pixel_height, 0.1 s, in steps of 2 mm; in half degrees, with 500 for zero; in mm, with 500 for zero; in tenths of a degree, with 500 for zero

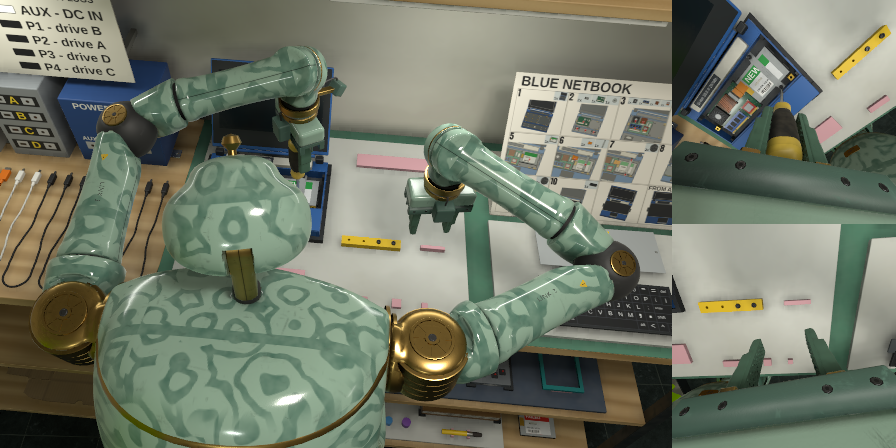R 200 871 650, -1 100 6, 100 1 9, 52. L -42 825 766, -1 100 0, 44 1 -90, 29. Base. Camera 1842, 3 80 60, 100 -3 0

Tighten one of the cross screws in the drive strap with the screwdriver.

R429225485 L298160507500557499471 B500500500
